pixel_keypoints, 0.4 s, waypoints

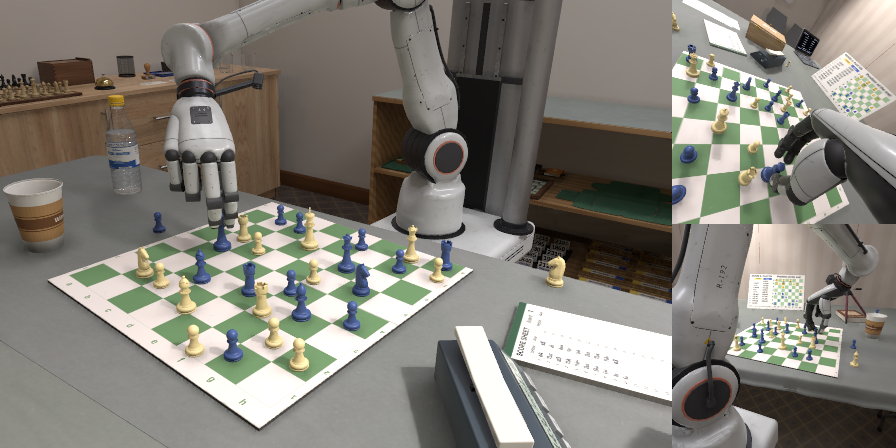R -200 -21 934, -1 92 38, 27 37 -89, 28, tips 21 42 176, 34 91 178, 9 91 178, -14 57 94, -30 56 84. Base. Camera 415, 2 -92 -38

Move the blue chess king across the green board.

R380385504384482496385491511t500507500i500489500m500491500r500500500l500500500 B500500500
